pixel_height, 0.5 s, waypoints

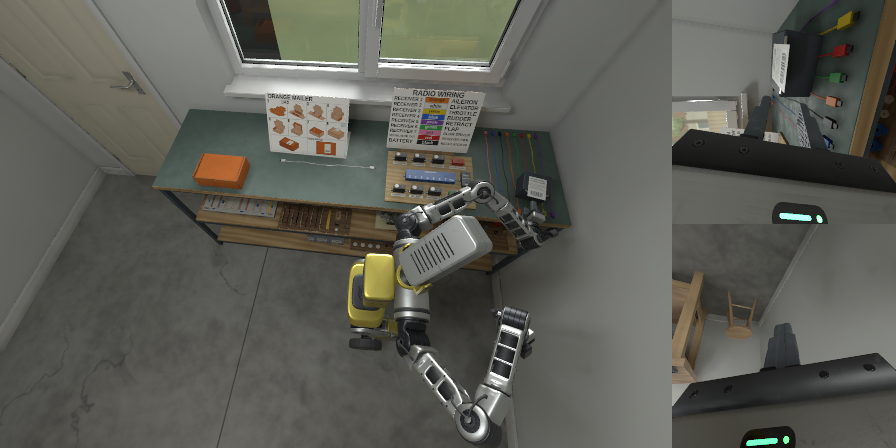R 512 1029 16, 27 85 -46, 86 0 51, 0. L 794 1137 616, 38 27 88, -20 96 -20, 35. Base. Camera 1233, -4 90 44, 100 5 0

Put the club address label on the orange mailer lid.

R512358204500501500501 L534205072499491488500 B500500500
